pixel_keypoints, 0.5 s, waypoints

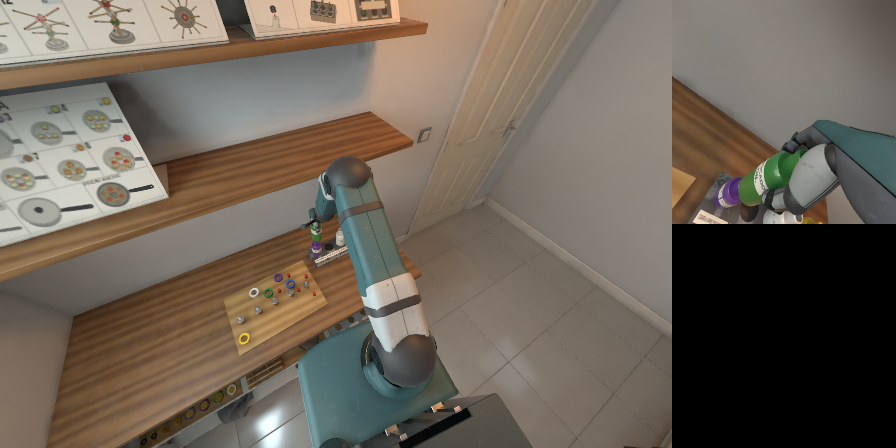R -93 11 1037, 0 65 76, -33 -72 61, 43, tips 15 17 124, 22 75 126, 4 75 125. Base. Camera 1059, 0 -65 -76

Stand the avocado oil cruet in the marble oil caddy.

R490482583492513581490502571t501517497i499489498m500494498 B500500500
